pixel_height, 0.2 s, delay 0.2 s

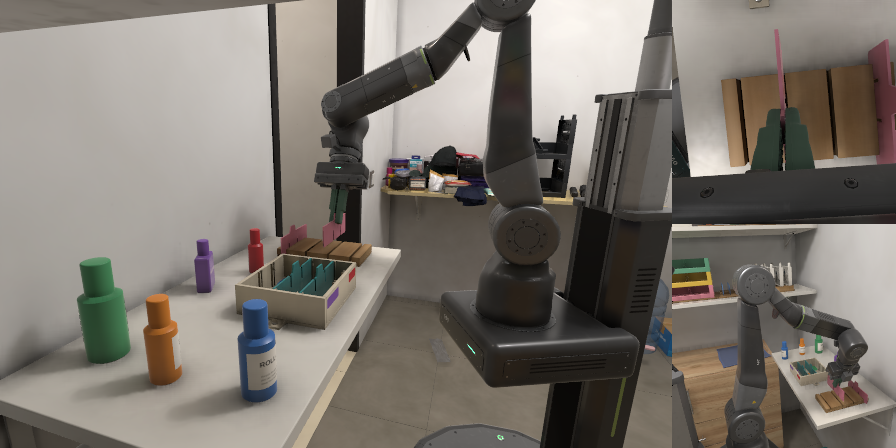R 1 198 829, -13 91 -39, -94 1 35, 2. Camera 284, 0 25 97, 100 0 0

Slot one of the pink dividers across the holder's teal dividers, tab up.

R328212115498545502498
